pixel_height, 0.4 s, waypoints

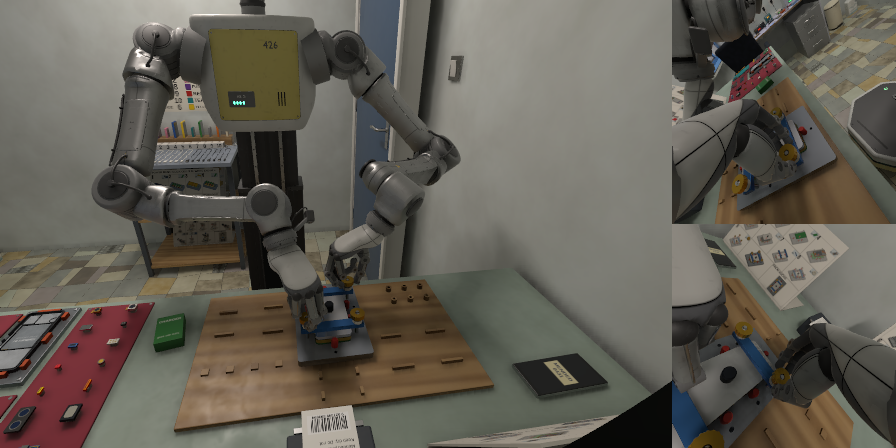R -56 460 510, 0 100 1, 54 0 -84, 23, tips 15 31 134, 26 69 135, 7 70 134, -11 45 62. L 30 460 633, 1 100 -1, 98 0 19, 23, tips 15 -30 134, 26 -69 135, 6 -68 136, -11 -45 62. Base. Camera 544, 0 45 89, 100 -1 0

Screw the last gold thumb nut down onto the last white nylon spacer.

R306315082499415501502t500500499i500501500m500501500r500500500 L346278082500415500502t500501500i499499500m500499499r500500501 B501500501
